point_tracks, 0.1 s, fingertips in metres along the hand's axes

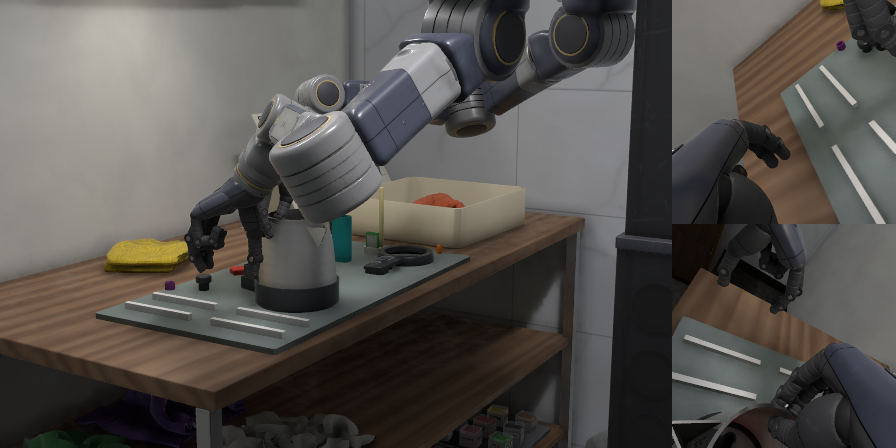R -103 8 1575, 0 99 16, -76 11 -64, 0, tips 15 39 124, 20 55 125, 3 54 125, -12 48 120, -27 52 109. L -154 59 1409, -1 98 20, 86 11 -50, 69, tips 15 -5 124, 23 -89 125, 6 -89 125, -10 -41 66, -22 -39 60. Base. Camera 456, -1 -98 -20
0: (269.4, 153.2, 1.556)
1: (275.4, 227.5, 1.582)
2: (265.2, 228.9, 1.569)
3 thumb: (0.015, 0.039, 0.124)
4 index: (0.020, 0.055, 0.125)
5 middle: (0.003, 0.054, 0.125)
6 ring: (-0.012, 0.048, 0.120)
7 little: (-0.027, 0.052, 0.109)
10: (226.3, 181.3, 1.385)
11: (253.0, 268.2, 1.387)
12: (203.2, 260.2, 1.431)
13 thumb: (0.015, -0.005, 0.124)
14 index: (0.023, -0.089, 0.125)
15 middle: (0.006, -0.089, 0.125)
16 ring: (-0.010, -0.041, 0.066)
17 little: (-0.022, -0.039, 0.060)
base: (0.000, 0.000, 0.000)

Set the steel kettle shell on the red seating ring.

0: (268.6, 153.4, 1.556)
1: (277.5, 227.3, 1.584)
2: (262.5, 229.4, 1.566)
3 thumb: (0.015, 0.032, 0.124)
4 index: (0.020, 0.062, 0.125)
5 middle: (0.003, 0.061, 0.125)
6 ring: (-0.013, 0.059, 0.121)
7 little: (-0.027, 0.062, 0.109)
10: (226.1, 181.3, 1.385)
11: (252.8, 268.2, 1.387)
12: (203.0, 260.2, 1.431)
16 ring: (-0.010, -0.041, 0.067)
